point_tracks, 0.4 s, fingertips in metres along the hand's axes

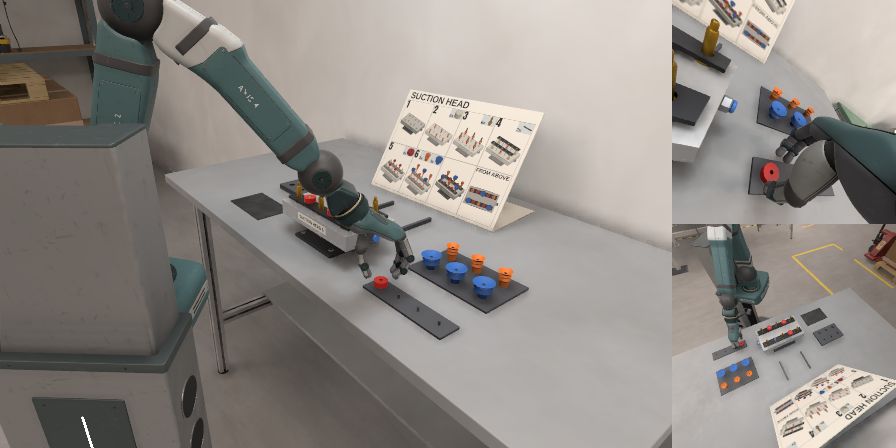R 86 89 907, 1 90 43, 99 -6 10, 37, tips 15 21 124, 24 72 125, 7 73 125. Base. Camera 511, -1 -90 -43
0: (382.7, 212.0, 0.856)
1: (365.7, 270.7, 0.905)
2: (395.1, 268.8, 0.910)
3 thumb: (0.015, 0.021, 0.124)
4 index: (0.024, 0.072, 0.125)
5 middle: (0.007, 0.073, 0.125)
base: (0.000, 0.000, 0.000)

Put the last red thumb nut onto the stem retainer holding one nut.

0: (382.1, 222.7, 0.865)
1: (365.2, 280.3, 0.914)
2: (394.3, 278.3, 0.920)
4 index: (0.024, 0.073, 0.125)
5 middle: (0.006, 0.073, 0.125)
